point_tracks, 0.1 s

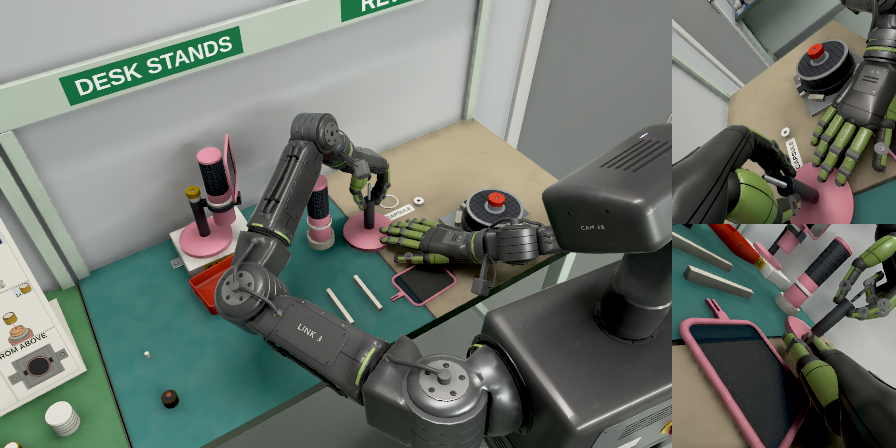R 179 91 1152, -21 51 83, -85 -52 11, 34, tips 56 104 75, 27 147 93, 4 158 96, -18 146 96, -40 122 85. L 64 -46 1106, 3 73 69, -80 43 -42, 14, tips 16 -32 124, 23 -61 125, 5 -60 125, -10 -43 56, -22 -42 51. Base. Camera 1647, -4 -71 -71
0: (444.9, 238.7, 1.052)
1: (434.5, 274.8, 1.149)
2: (411.7, 260.7, 1.155)
3: (0.056, 0.104, 0.075)
4: (0.027, 0.147, 0.093)
5: (0.004, 0.158, 0.096)
6: (-0.018, 0.146, 0.096)
7: (-0.040, 0.122, 0.085)
10: (368.2, 149.1, 1.024)
11: (361.1, 203.0, 1.099)
12: (374.5, 195.8, 1.113)
13: (0.016, -0.032, 0.124)
14: (0.023, -0.061, 0.125)
15: (0.005, -0.060, 0.125)
16: (-0.010, -0.043, 0.056)
17: (-0.022, -0.042, 0.051)
base: (0.000, 0.000, 0.000)

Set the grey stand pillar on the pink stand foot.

0: (441.0, 243.7, 1.066)
1: (433.1, 279.4, 1.160)
2: (416.3, 270.4, 1.168)
4: (0.027, 0.133, 0.108)
5: (0.006, 0.134, 0.119)
6: (-0.018, 0.144, 0.099)
7: (-0.039, 0.122, 0.086)
10: (370.1, 149.1, 1.024)
11: (363.7, 199.7, 1.106)
12: (373.8, 198.5, 1.108)
13: (0.017, -0.049, 0.118)
14: (0.022, -0.050, 0.121)
15: (0.005, -0.051, 0.120)
16: (-0.011, -0.042, 0.056)
